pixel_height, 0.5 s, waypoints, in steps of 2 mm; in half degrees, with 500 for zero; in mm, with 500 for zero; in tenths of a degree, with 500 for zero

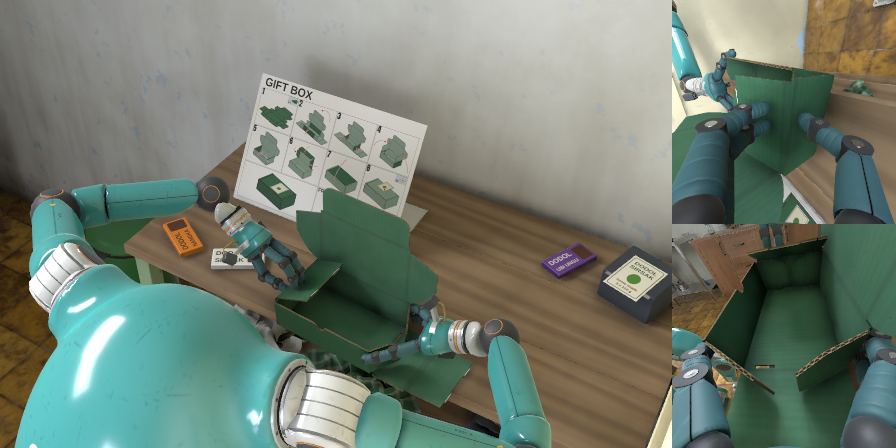R 96 1225 1109, -81 40 42, 50 13 86, 126, tips 0 -84 140, 12 83 141, -12 82 142. L -94 1192 1214, 65 63 -44, -52 78 35, 30, tips 0 24 145, 12 -23 147, -12 -23 146. Base. Camera 2032, 0 65 76, 100 0 0

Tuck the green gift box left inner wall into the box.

R386333404500500500500t500502501i500500501m500498501 L293288414519500527499t500499500i500500499
